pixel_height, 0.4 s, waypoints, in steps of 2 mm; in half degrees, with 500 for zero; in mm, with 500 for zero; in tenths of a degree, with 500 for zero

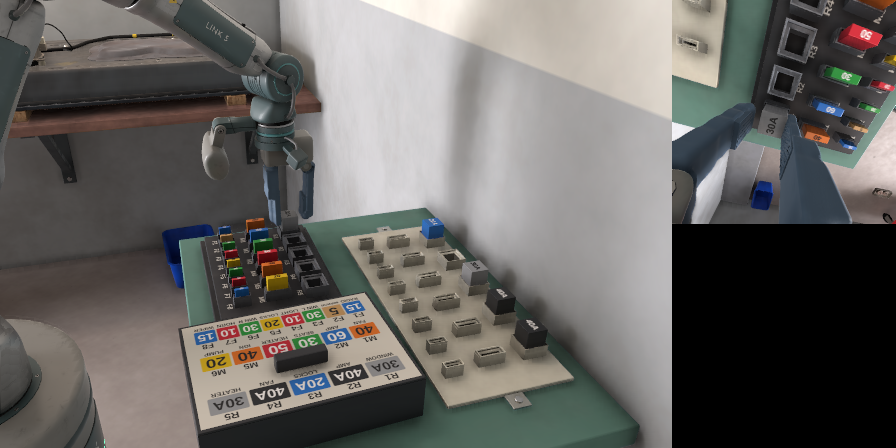R -99 472 941, 0 100 0, -96 0 -29, 37. Base. Camera 1336, 0 46 89, 100 0 0

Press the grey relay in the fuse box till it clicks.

R289200445500500500500
